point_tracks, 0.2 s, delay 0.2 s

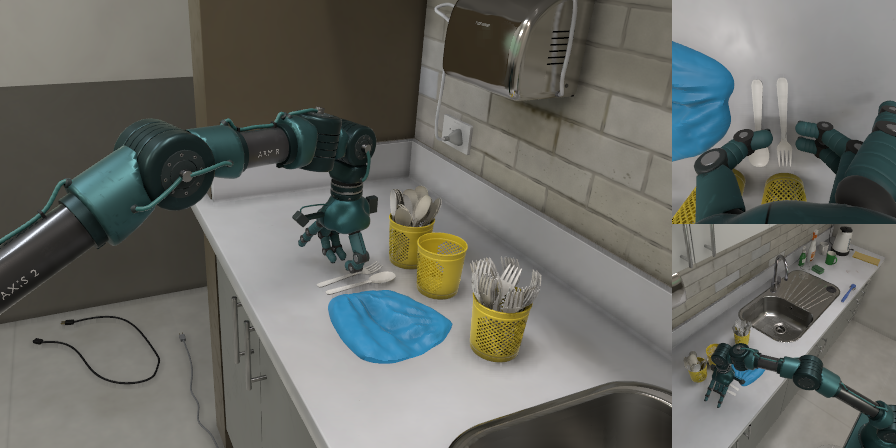R 14 78 1187, -3 90 43, -53 -38 76, 25, tips 0 -22 129, 35 103 129, 12 20 131, -12 21 131, -35 102 129. Camera 615, 3 -90 -43
0: (344.8, 206.9, 1.136)
1: (348.6, 268.4, 1.170)
2: (336.1, 258.4, 1.204)
3: (0.000, -0.022, 0.129)
4: (0.035, 0.103, 0.129)
5: (0.012, 0.020, 0.131)
6: (-0.012, 0.021, 0.131)
7: (-0.035, 0.102, 0.129)

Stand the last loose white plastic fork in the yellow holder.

0: (345.1, 209.7, 1.138)
1: (347.9, 270.2, 1.175)
2: (337.3, 261.7, 1.204)
3: (0.000, -0.019, 0.129)
5: (0.012, 0.016, 0.131)
6: (-0.012, 0.016, 0.131)
7: (-0.035, 0.103, 0.129)
